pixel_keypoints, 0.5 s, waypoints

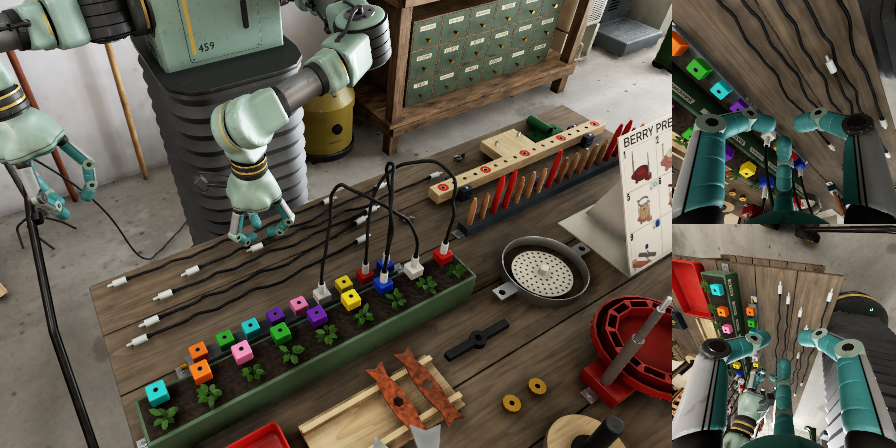R -415 -35 758, 21 78 59, -9 -59 80, 37, tips 0 -26 147, 23 13 146, -23 13 146. L -141 18 911, 0 72 70, -41 -63 65, 22, tips 0 19 133, 16 -10 133, -16 -9 133. Base. Camera 802, 0 -72 -70

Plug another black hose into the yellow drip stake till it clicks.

R186363495229478503236451497t500500500i500500500m500501500 L426517590428566583435591581i500500500m500500500 B500500500
